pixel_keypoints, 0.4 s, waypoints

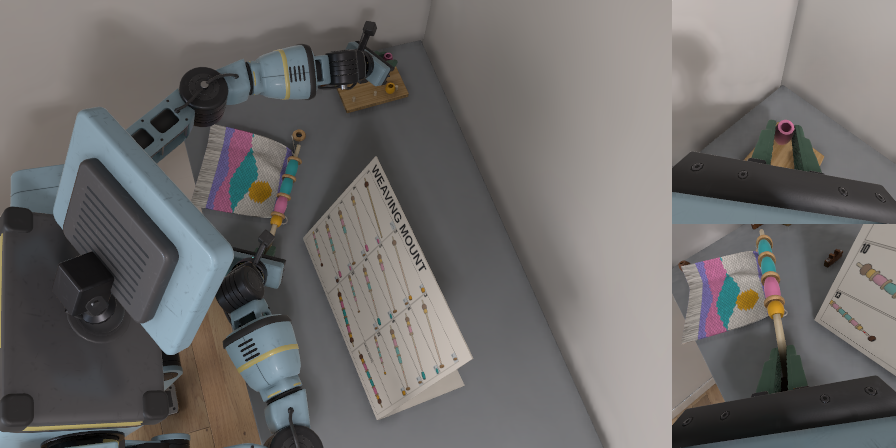R -145 57 1516, 16 -31 94, 97 23 -8, 10. L 122 -391 1716, 53 -26 81, 73 63 -27, 23. Base. Camera 1440, 3 -43 -90

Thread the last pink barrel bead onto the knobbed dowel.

R416570500426537499435540500 L513261482539276491531270488 B500500500
